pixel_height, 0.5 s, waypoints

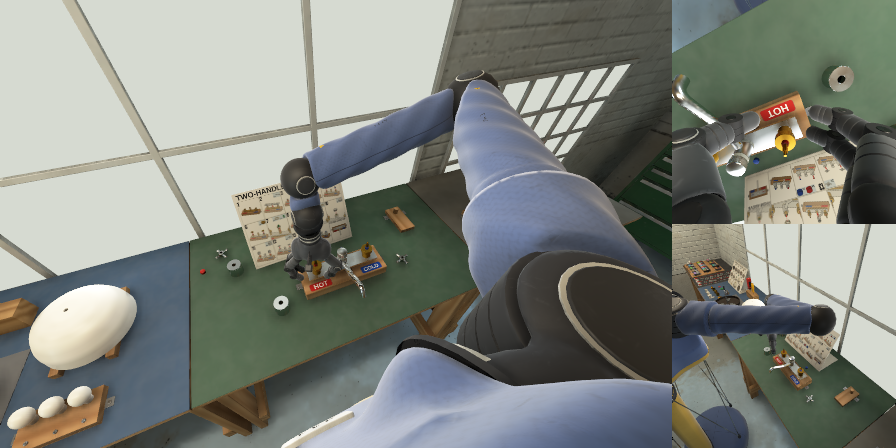R -70 692 457, 0 100 1, -100 0 7, 60, tips 0 -42 168, 15 41 169, -15 41 169. Base. Camera 845, 0 71 70, 100 0 0

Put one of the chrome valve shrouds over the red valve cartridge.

R281291095500428501499t500500500i500500500m500500500 B500500500
